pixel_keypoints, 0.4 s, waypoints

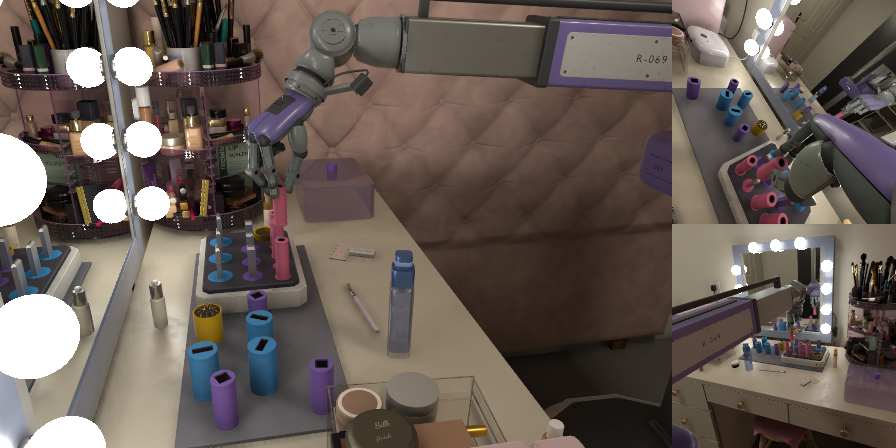R -84 -55 795, -1 92 39, -78 24 -58, 13, tips 16 32 122, 24 61 123, 6 59 123, -8 29 64, -17 31 56. Camera 447, 0 -92 -40

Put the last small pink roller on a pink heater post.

R438329515448447511436450520t502518493i498491498m499491496r500500499l500500501
